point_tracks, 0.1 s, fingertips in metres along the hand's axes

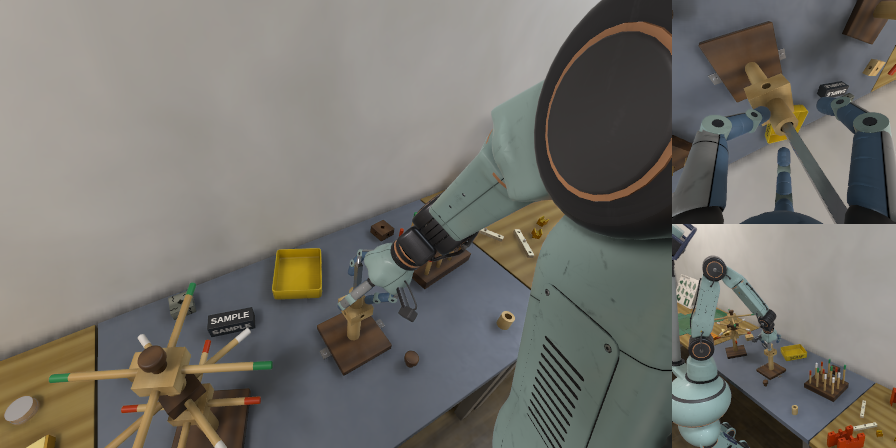R 47 140 645, -47 57 68, -85 -51 -16, 67, tips 0 -27 147, 43 25 147, -42 24 147. Base. Head -29 42. Camera 730, 0 -74 -67
0: (392.6, 263.5, 0.563)
1: (375.5, 301.4, 0.652)
2: (340.0, 281.4, 0.637)
3 thumb: (0.000, -0.027, 0.147)
4 index: (0.043, 0.025, 0.147)
5 middle: (-0.042, 0.024, 0.147)
base: (0.000, 0.000, 0.000)
head: (-0.499, 0.738)

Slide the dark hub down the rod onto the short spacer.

0: (397.8, 256.1, 0.547)
1: (379.8, 296.3, 0.635)
2: (342.8, 275.2, 0.621)
4 index: (0.044, 0.025, 0.146)
5 middle: (-0.043, 0.025, 0.146)
head: (-0.496, 0.738)
